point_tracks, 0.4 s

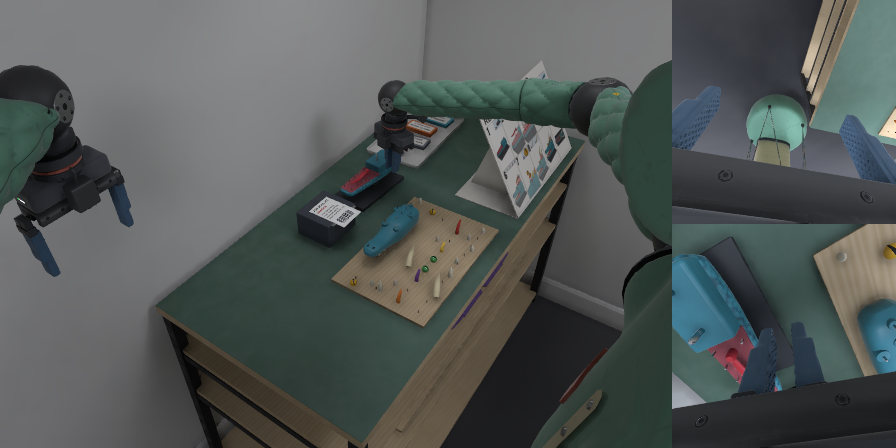R 157 -162 1562, 3 76 65, 61 50 -61, 15. L -340 23 777, 4 76 64, 58 -54 61, 110. Base. Camera 1007, -4 -76 -65
0: (393.0, 127.1, 1.484)
1: (387.2, 161.8, 1.573)
2: (395.8, 167.5, 1.552)
10: (58.0, 167.7, 0.699)
11: (126.8, 214.6, 0.816)
12: (46.6, 267.3, 0.737)
base: (0.000, 0.000, 0.000)

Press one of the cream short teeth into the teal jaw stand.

0: (418.4, 143.9, 1.480)
1: (412.3, 177.5, 1.570)
2: (419.1, 184.2, 1.546)
10: (57.3, 168.2, 0.701)
11: (126.1, 214.9, 0.817)
12: (46.0, 267.5, 0.739)
